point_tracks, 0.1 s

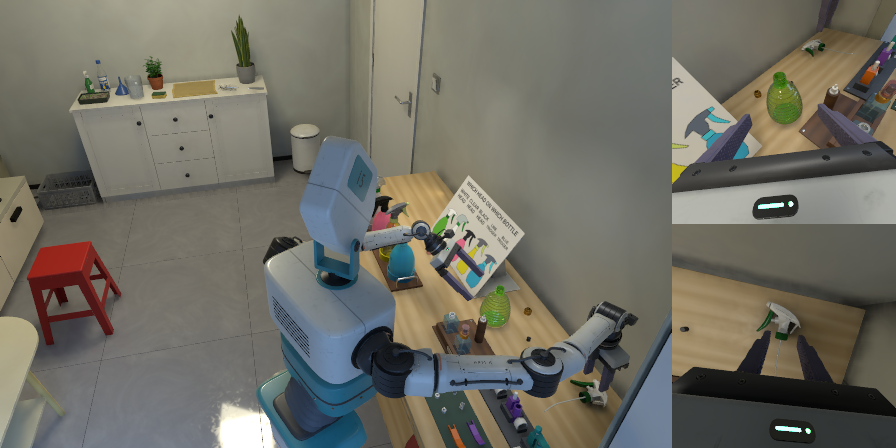R 725 431 1351, 19 78 60, 28 54 -79, 50. L 466 204 1635, 70 71 2, -49 50 -71, 124. Base. Camera 1239, -2 -82 -57
0: (601.1, 350.6, 1.280)
1: (586.3, 367.7, 1.379)
2: (603.9, 387.6, 1.324)
10: (448.2, 258.2, 1.633)
11: (466.8, 296.5, 1.584)
12: (479.0, 271.3, 1.686)
base: (0.000, 0.000, 0.000)

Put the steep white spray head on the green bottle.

0: (600.2, 351.9, 1.283)
1: (585.4, 368.9, 1.383)
2: (602.6, 388.9, 1.327)
10: (449.7, 259.9, 1.633)
11: (468.4, 298.1, 1.585)
12: (480.4, 272.8, 1.687)
